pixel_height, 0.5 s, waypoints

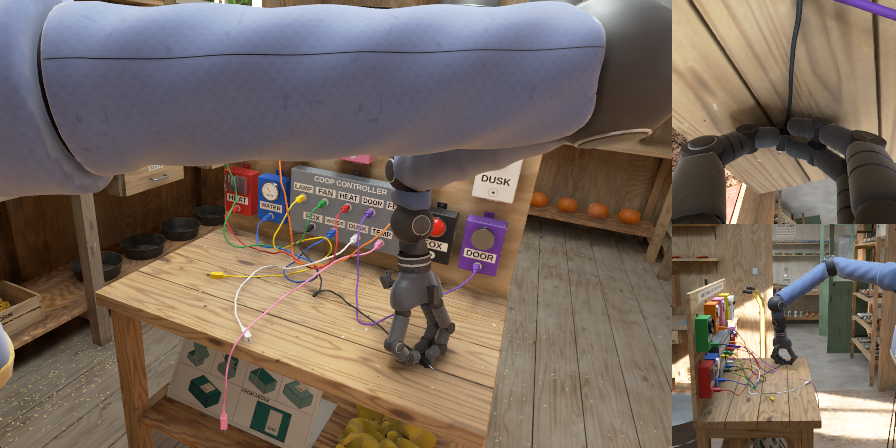R 200 538 692, 16 97 -20, 80 -1 60, 6, tips 0 -16 158, 15 13 157, -15 13 160. Base. Camera 542, 3 37 93, 100 -8 0

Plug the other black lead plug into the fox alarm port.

R418361000498499500494t500518489i500487495m500484491 B500500500
